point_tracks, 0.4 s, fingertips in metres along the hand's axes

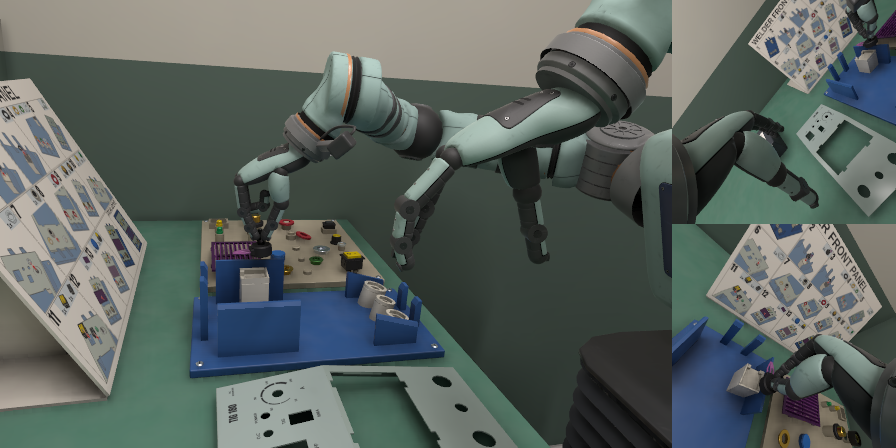R -94 10 612, -6 95 30, -100 -8 4, 0, tips 12 33 104, 14 45 105, 5 37 54. L 95 18 345, -6 95 30, 99 1 15, 81, tips 13 10 103, 18 -89 104, 3 -90 105. Base. Camera 294, 7 -95 -29
0: (261.3, 133.3, 0.576)
1: (267.3, 231.6, 0.612)
2: (251.3, 230.3, 0.612)
3 thumb: (0.012, 0.033, 0.104)
4 index: (0.014, 0.045, 0.105)
5 middle: (0.005, 0.037, 0.054)
10: (498.2, 69.4, 0.310)
11: (538.1, 249.4, 0.353)
12: (401.6, 248.6, 0.338)
13 thumb: (0.013, 0.010, 0.103)
14 index: (0.018, -0.089, 0.104)
15 middle: (0.003, -0.090, 0.105)
base: (0.000, 0.000, 0.000)

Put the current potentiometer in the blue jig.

0: (256.0, 140.4, 0.564)
1: (262.0, 240.6, 0.598)
2: (245.7, 239.1, 0.599)
3 thumb: (0.014, 0.038, 0.102)
4 index: (0.015, 0.039, 0.103)
5 middle: (0.005, 0.038, 0.053)
10: (498.3, 69.2, 0.310)
11: (538.2, 249.0, 0.353)
12: (401.9, 248.2, 0.338)
